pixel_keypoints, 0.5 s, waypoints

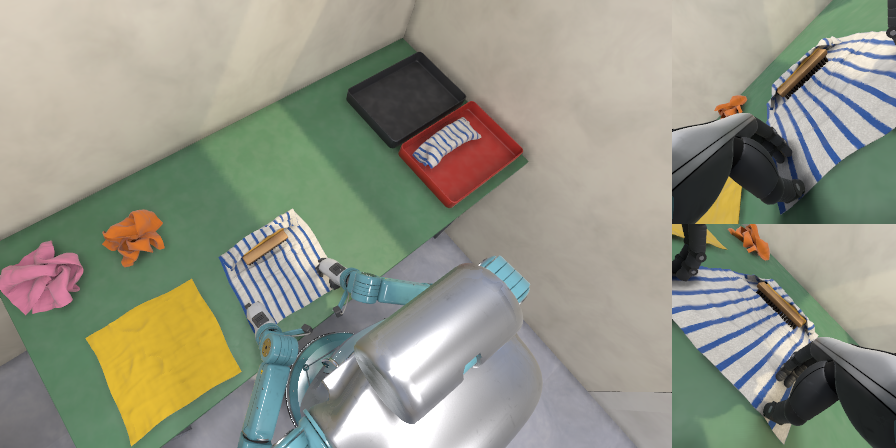R -27 165 1158, -14 39 91, -62 -75 23, 33, tips 15 20 125, 21 67 126, 4 69 125. L -211 272 1086, -15 36 92, 61 77 -20, 35, tips 14 -19 124, 21 -69 125, 4 -69 125. Base. Camera 1939, 13 -39 -91

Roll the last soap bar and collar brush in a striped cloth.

R495563504493586506487573502t501510499i500488500m500491500 L424632504430650505421631503t501500500i500509500m500510500 B500500500
